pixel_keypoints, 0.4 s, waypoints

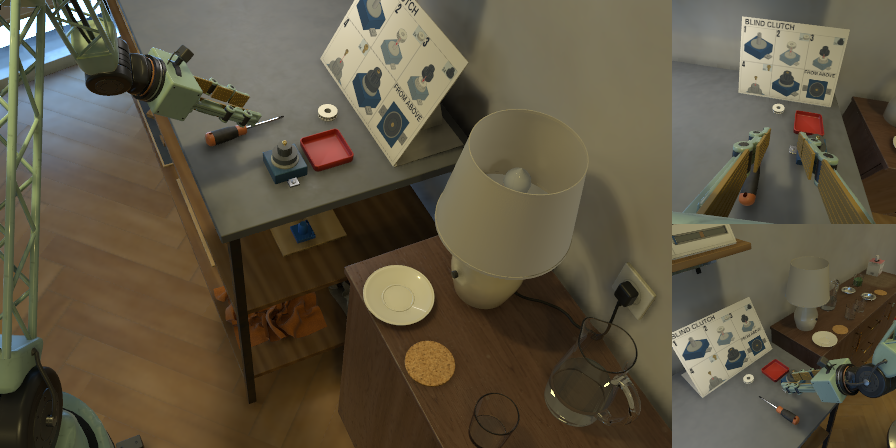R -204 -256 1634, 65 11 75, 47 72 -52, 54. Camera 1266, 4 -62 -78

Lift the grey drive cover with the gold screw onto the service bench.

R399284478419314487432347486
